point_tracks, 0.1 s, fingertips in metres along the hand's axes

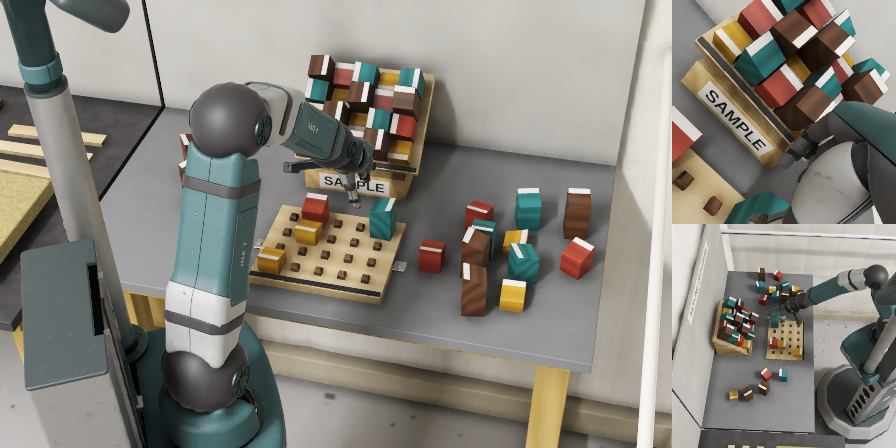R 46 -63 1804, 19 70 69, 27 -71 65, 31, tips 15 15 124, 15 79 125, 7 43 74. Base. Camera 1270, -4 -75 -66
0: (349.1, 137.1, 1.720)
1: (357.2, 197.9, 1.787)
2: (364.5, 178.0, 1.820)
3 thumb: (0.015, 0.015, 0.124)
4 index: (0.015, 0.079, 0.125)
5 middle: (0.007, 0.043, 0.074)
base: (0.000, 0.000, 0.000)

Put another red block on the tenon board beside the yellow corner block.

0: (374.6, 145.2, 1.698)
1: (386.7, 207.7, 1.759)
2: (393.5, 188.1, 1.793)
3 thumb: (0.015, 0.015, 0.125)
4 index: (0.015, 0.078, 0.125)
